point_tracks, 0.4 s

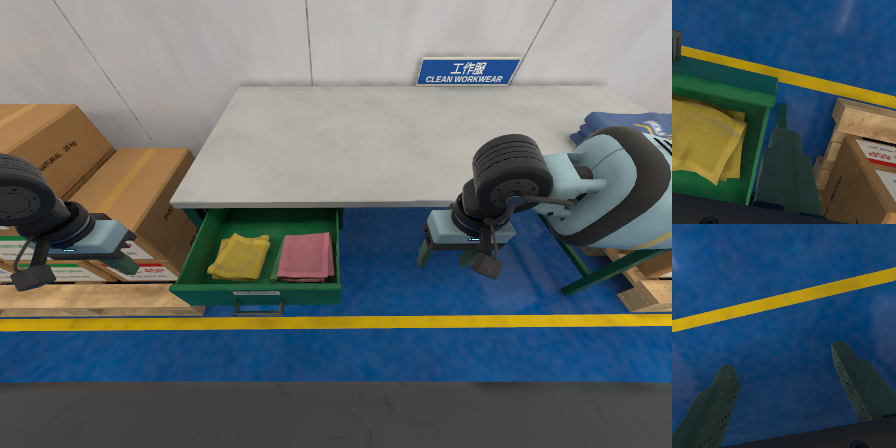R 204 69 435, 0 62 79, -100 0 0, 71. L -401 85 442, 1 61 79, -100 1 0, 0. Base. Head 0 52. Camera 1266, 0 -62 -79
0: (471.7, 219.9, 0.340)
1: (465.8, 259.3, 0.435)
2: (418.3, 259.5, 0.435)
10: (71.1, 230.7, 0.347)
11: (122.9, 267.0, 0.442)
12: (133.2, 266.9, 0.442)
base: (0.000, 0.000, 0.000)
head: (0.000, 0.908)

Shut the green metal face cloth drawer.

0: (471.0, 219.2, 0.342)
1: (465.4, 258.7, 0.436)
2: (418.1, 259.0, 0.436)
10: (72.4, 230.0, 0.349)
11: (123.6, 266.4, 0.444)
12: (134.0, 266.3, 0.444)
base: (-0.025, 0.000, -0.002)
